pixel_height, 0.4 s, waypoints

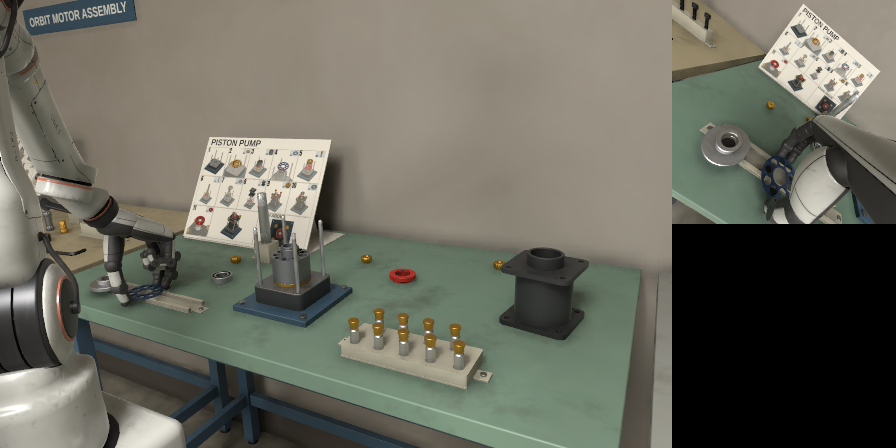R -421 411 1014, 0 100 0, 50 0 86, 70, tips 21 19 176, 34 110 178, 9 111 177, -14 57 89, -30 56 80. Base. Camera 432, -2 28 96, 100 5 0

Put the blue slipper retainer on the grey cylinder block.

R145269061500501500485t501509500i499493499m500497500r500501495l500501496 B500500500
